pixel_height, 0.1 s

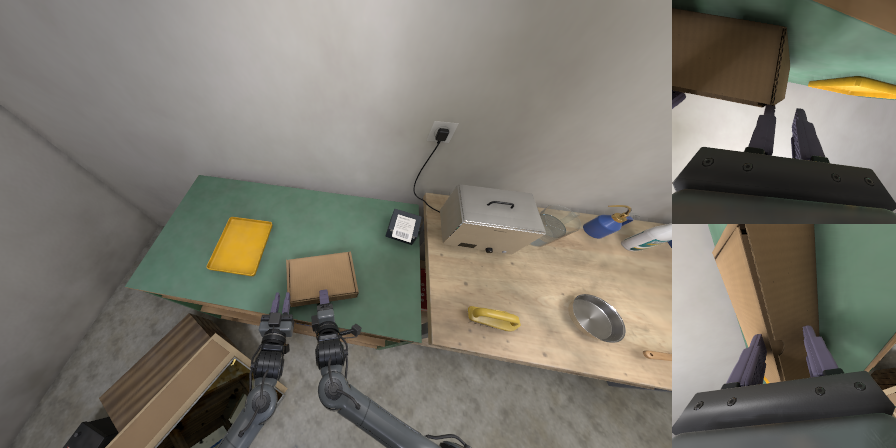R -40 808 180, -12 57 81, 9 82 -57, 48. L -181 782 181, -1 33 95, -100 1 -1, 24. Base. Camera 875, 0 86 52, 100 0 0

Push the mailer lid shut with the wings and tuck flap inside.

R324299061499500500499 L282297088499500501500 B500500500
